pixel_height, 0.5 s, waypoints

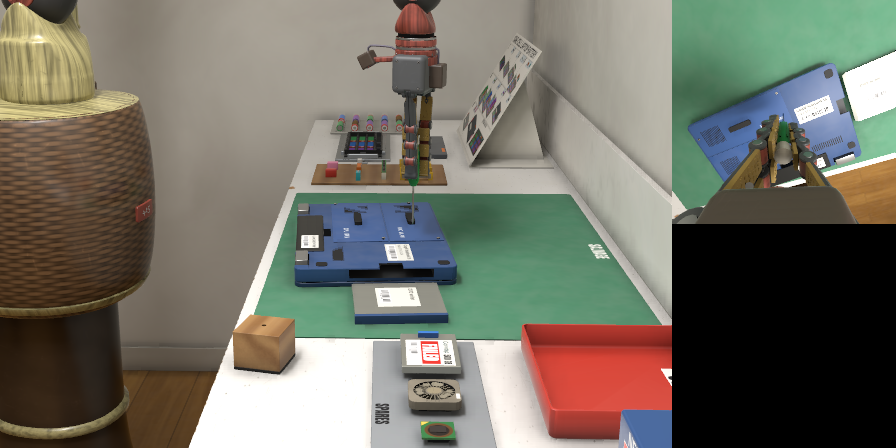R 121 355 1545, -1 100 1, -33 0 -94, 13. Base. Camera 511, 0 28 96, 100 1 0

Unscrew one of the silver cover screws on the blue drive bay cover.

R425164155499635500487 B500500500
